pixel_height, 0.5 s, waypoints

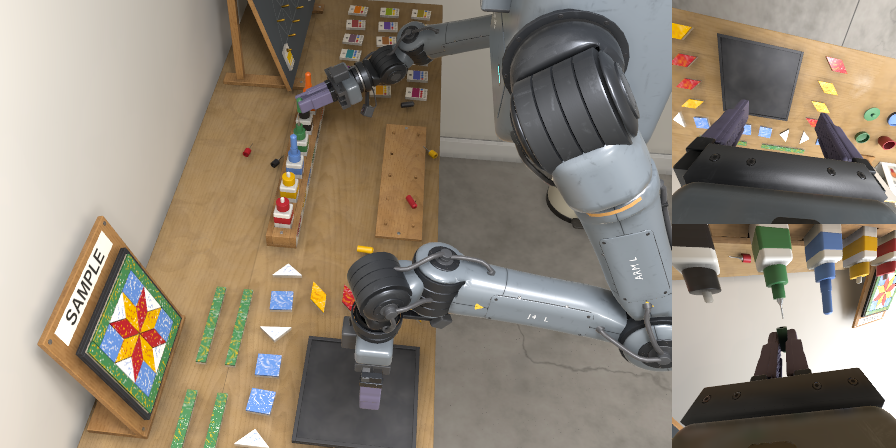R -69 952 1223, -91 25 -32, 33 0 -94, 12. L 58 910 528, 0 100 0, -11 0 -99, 94. Base. Camera 1119, 0 74 67, 100 0 0

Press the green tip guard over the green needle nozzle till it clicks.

R301105160498500504488 L371369209500500500500 B500500500
